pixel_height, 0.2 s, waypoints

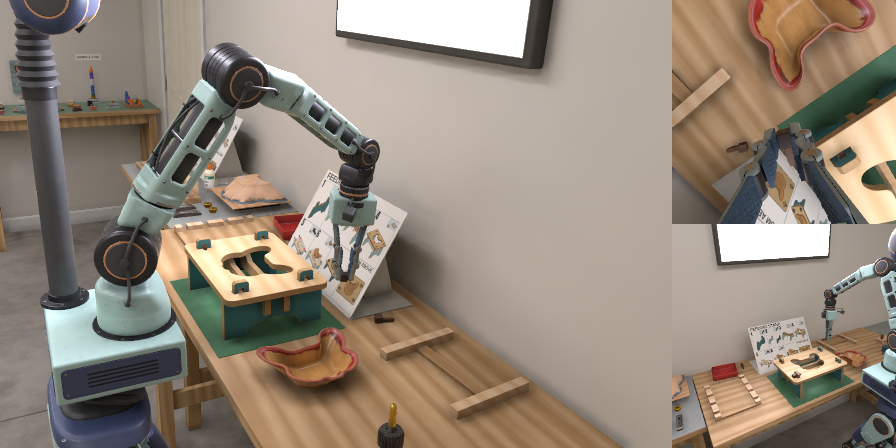R 45 593 1289, -6 100 1, -99 -6 -15, 17. Base. Camera 768, 1 35 94, 100 -4 0

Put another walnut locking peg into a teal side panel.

R322267175498468501483 B500500500
